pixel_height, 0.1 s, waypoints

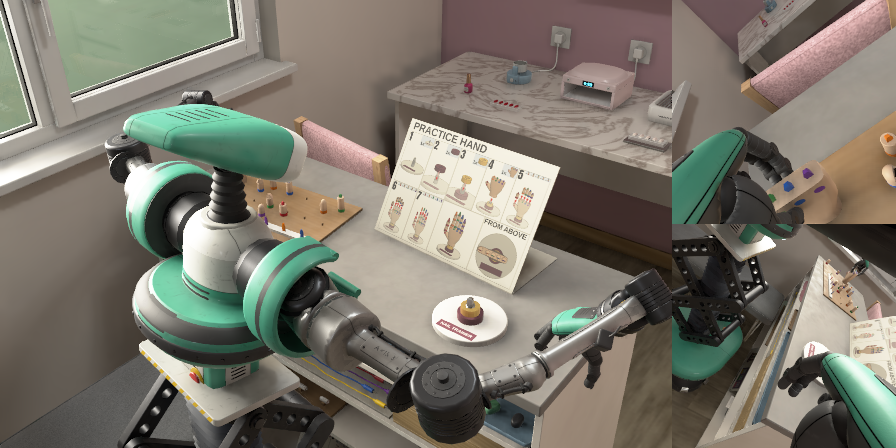R 337 862 914, 1 100 1, -70 0 71, 65, tips 15 7 124, 24 87 126, 7 87 125, -10 41 66, -21 39 60. L -335 936 1937, -2 100 1, -59 0 -81, 22, tips 15 -26 124, 23 -63 125, 6 -63 125, -10 -40 63, -21 -39 57. Base. Camera 1037, -3 52 85, 100 5 0

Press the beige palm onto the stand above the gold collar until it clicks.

R566368175500499501499t500500500i500500500m500500500r500500499l500501499 L235151101500500500485t503472490i498514496m499514494r500500498l501500498 B500500500
